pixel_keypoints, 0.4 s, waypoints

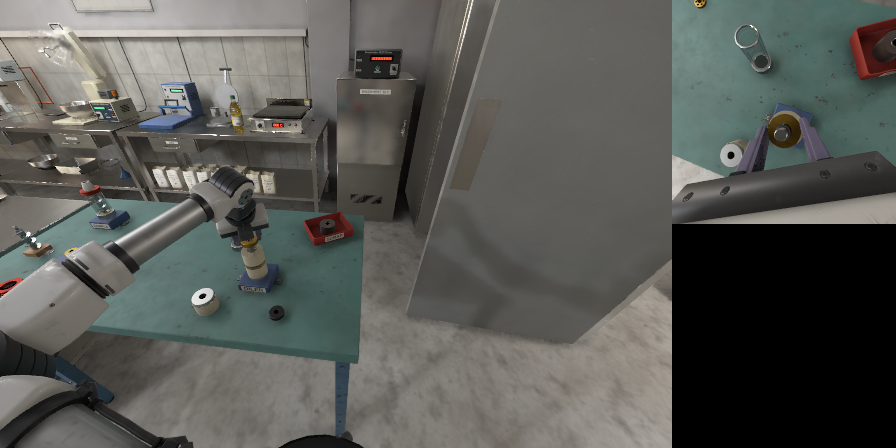R -239 39 662, -17 49 86, 92 -24 32, 42. Base. Camera 599, 0 -80 -60

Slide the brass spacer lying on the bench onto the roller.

R408500529404535527424527522 B499500500
